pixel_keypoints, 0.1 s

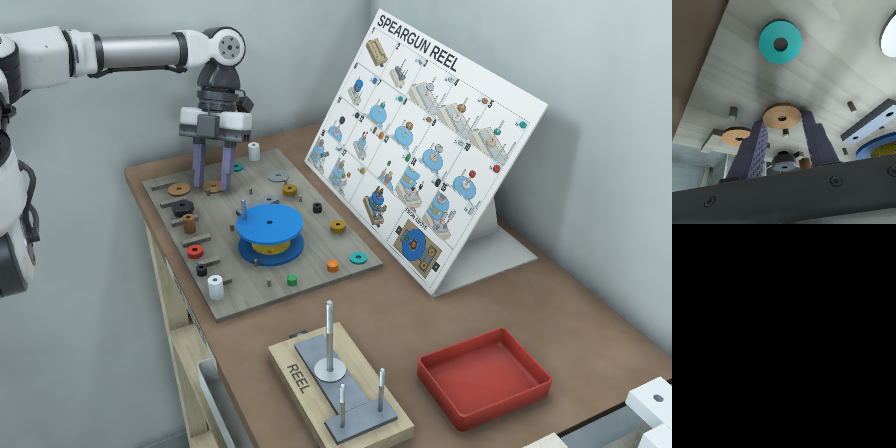R -211 -72 1164, -10 98 18, 97 13 -18, 37. Base. Camera 1503, 0 -81 -58

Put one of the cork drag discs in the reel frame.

R381305475364411475390415476 B500500500
